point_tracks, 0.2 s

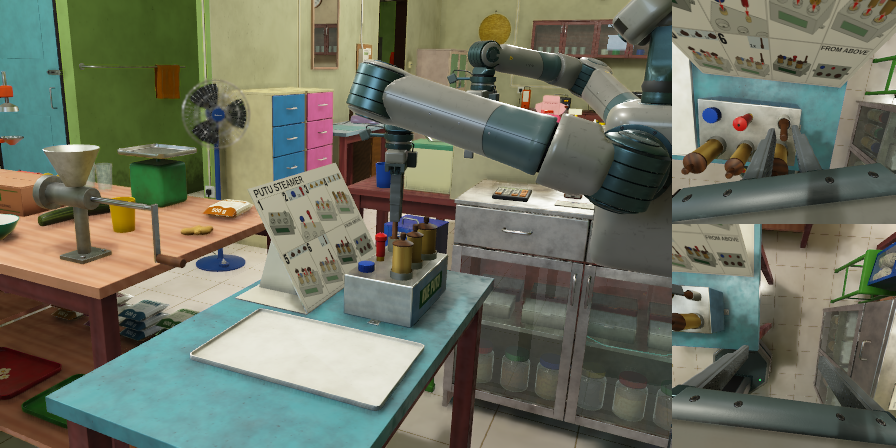R 394 -203 1655, -2 97 26, 53 -21 82, 128. L 149 -23 1473, -1 97 26, 22 -25 94, 30. Base. Camera 550, 2 -96 -26
0: (479.8, 106.2, 1.624)
1: (467.3, 153.1, 1.594)
2: (484.9, 147.1, 1.716)
10: (396.8, 165.9, 1.442)
11: (396.1, 211.6, 1.497)
12: (393.6, 216.3, 1.450)
base: (0.000, 0.000, 0.000)

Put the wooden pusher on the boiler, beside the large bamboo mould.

0: (479.7, 106.2, 1.623)
1: (467.2, 153.1, 1.594)
2: (484.8, 147.1, 1.716)
10: (396.8, 166.1, 1.443)
11: (396.7, 210.6, 1.509)
12: (393.0, 217.6, 1.439)
